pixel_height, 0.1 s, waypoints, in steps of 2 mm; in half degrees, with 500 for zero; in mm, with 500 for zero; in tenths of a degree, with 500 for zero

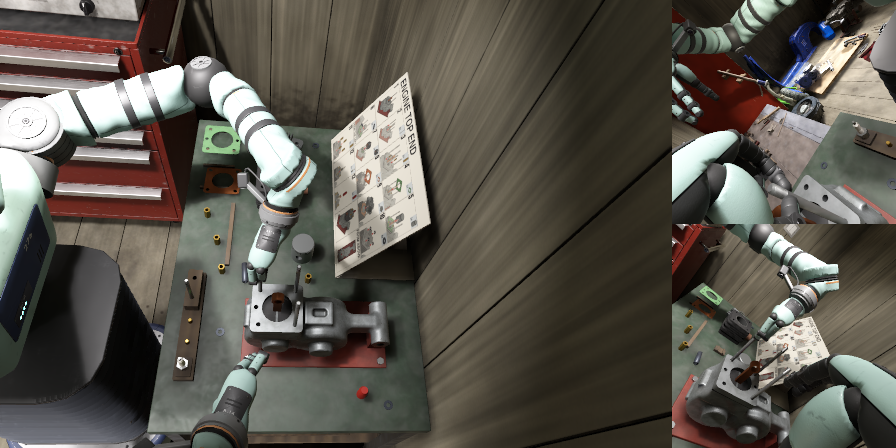R -40 715 146, 7 98 20, 35 -21 91, 81, tips 13 -10 103, 18 89 104, 3 90 105. L -33 781 364, -1 100 -3, 23 3 97, 0, tips 14 -30 91, 16 -46 92, 5 -38 53. Base. Camera 1797, 11 85 52, 99 -13 0

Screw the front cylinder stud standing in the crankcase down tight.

R242390541499501499500t500500500 L260270508500392499508t500506500i499491499m500501503 B500500500
